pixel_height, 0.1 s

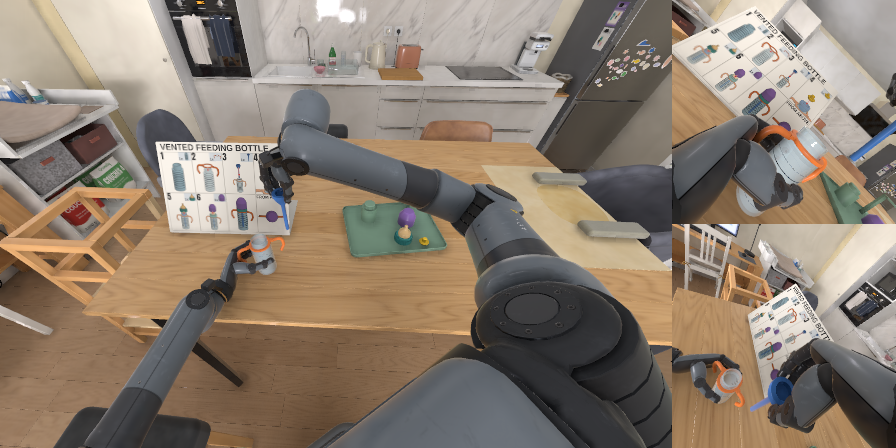R -134 354 464, 0 100 -3, -71 2 70, 35, tips 16 19 123, 26 71 125, 6 71 125, -13 42 57. L -207 552 439, 85 12 51, 51 0 -86, 47, tips 17 -13 124, 26 -76 125, 6 -77 125, -15 -78 121. Head -30 45. Camera 619, 0 70 71, 100 0 0

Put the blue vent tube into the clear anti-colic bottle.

R256194274500498500485t501511498i499493499m500496499r500499500 L263252067500500500485t501483498i499509499m500504500r500502500 E500500
